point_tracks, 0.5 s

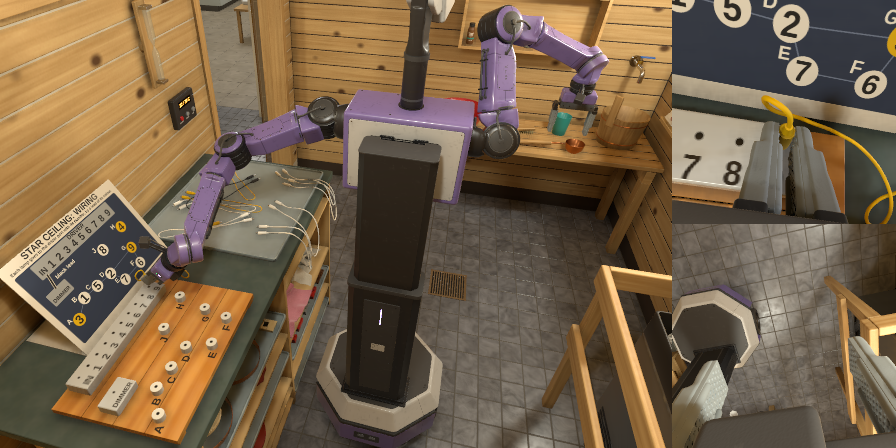R 737 -303 1464, -1 79 62, 96 17 -20, 94. L -528 151 1300, -71 43 56, 24 -60 77, 10. Base. Camera 1023, 1 -79 -62
0: (579.1, 91.3, 1.390)
1: (547.6, 125.4, 1.476)
2: (585.8, 129.9, 1.452)
10: (170.1, 260.4, 1.233)
11: (151.2, 273.0, 1.311)
12: (145.2, 280.3, 1.288)
base: (0.000, 0.000, 0.000)

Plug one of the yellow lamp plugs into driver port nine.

0: (579.2, 91.4, 1.390)
1: (547.6, 125.5, 1.476)
2: (585.9, 129.9, 1.452)
10: (171.0, 264.8, 1.242)
11: (151.3, 278.2, 1.317)
12: (147.4, 283.1, 1.302)
